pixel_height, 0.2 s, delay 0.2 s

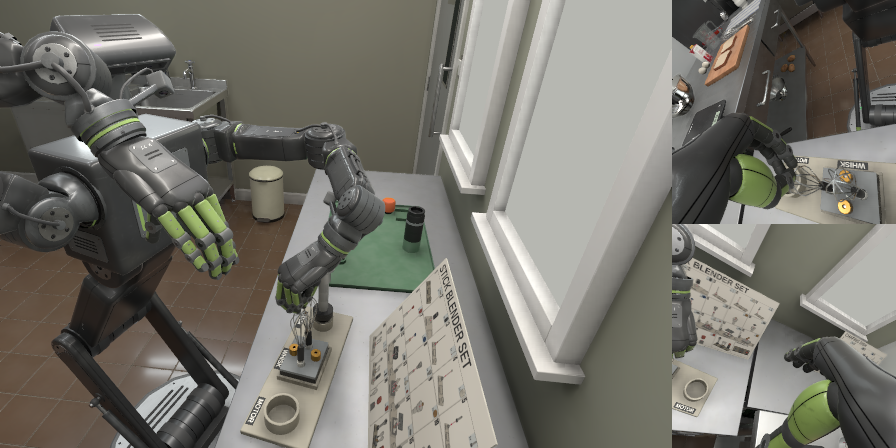R -172 279 406, 0 100 0, 92 0 -39, 96, tips 15 -12 123, 21 106 124, 4 106 125, -13 107 122, -28 104 102. L -50 512 564, 0 100 0, 94 0 33, 0, tips 15 -43 122, 24 -55 124, 6 -54 123, -10 -40 64, -21 -39 58. Base. Camera 721, 2 51 86, 100 -3 0

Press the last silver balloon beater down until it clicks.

R188246443500500500500 L299311198500500500508t499507503i500497501m501496502r500500501l500500501
